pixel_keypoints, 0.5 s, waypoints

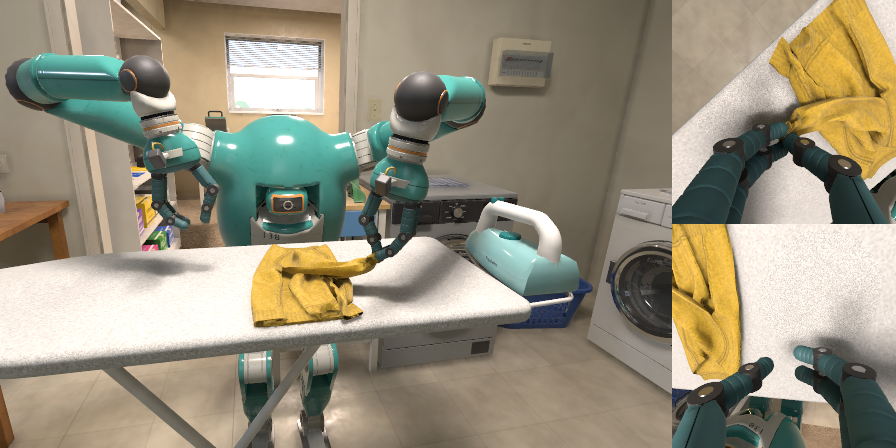R -254 -11 670, 21 93 31, -96 25 -9, 20, tips 0 -19 145, 12 18 146, -12 18 146. L 74 40 608, -19 92 33, -84 -33 43, 0, tips 0 7 146, 12 -4 147, -12 -2 147. Camera 1165, 2 -96 -28

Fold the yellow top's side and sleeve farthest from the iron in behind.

R335390500370485500344494499t500499500i500500500m500501500 L566447514543550509554556509t500472482i500523487m500523487
